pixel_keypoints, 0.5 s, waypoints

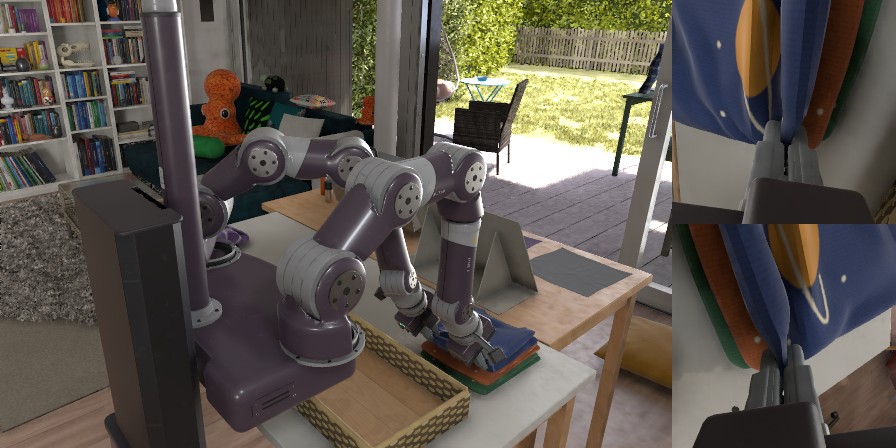R 318 295 1188, 43 63 65, 65 -71 27, 7. L 224 258 1291, 42 64 64, -66 70 -27, 7. Base. Camera 1602, 0 -93 -38

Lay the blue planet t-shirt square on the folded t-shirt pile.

R628664500641710501646700499 L576623501590670501595660500 B500500500
